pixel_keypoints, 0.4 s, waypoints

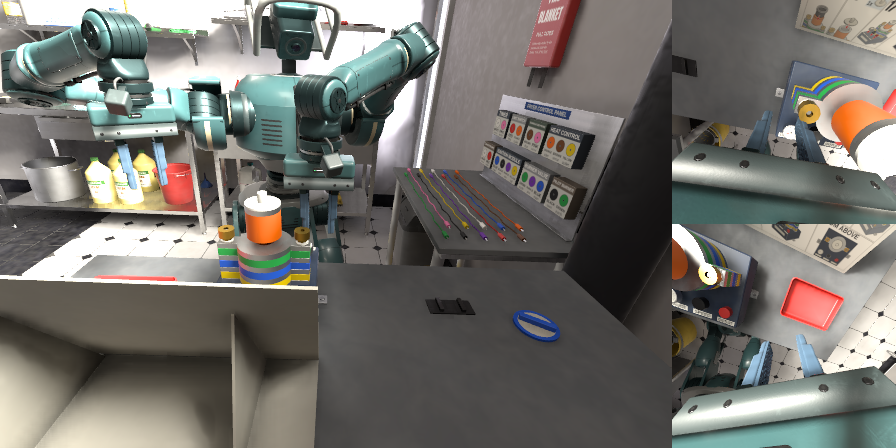R -318 -76 544, -5 89 45, -82 22 -53, 34. L -31 1 565, -4 89 45, -100 -3 -3, 33. Base. Camera 1253, 5 -89 -45

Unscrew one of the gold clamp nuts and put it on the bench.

R294321498329429499293437499 L470406456453509459486510460 B500500499
